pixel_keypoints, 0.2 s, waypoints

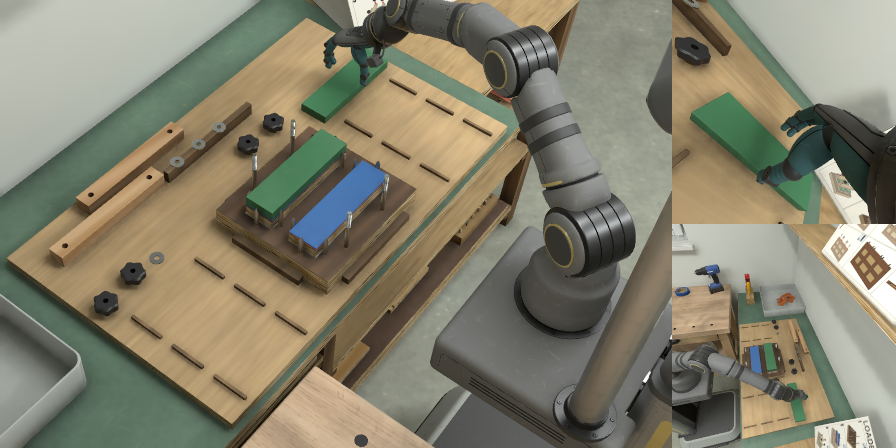R 20 -283 1861, -6 63 78, -80 -50 34, 63, tips 13 1 105, 18 77 105, 3 77 105. Base. Camera 1326, 6 -63 -78

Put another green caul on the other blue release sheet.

R513215513528305512490273513t500500500i500500500m500500500 B500501500
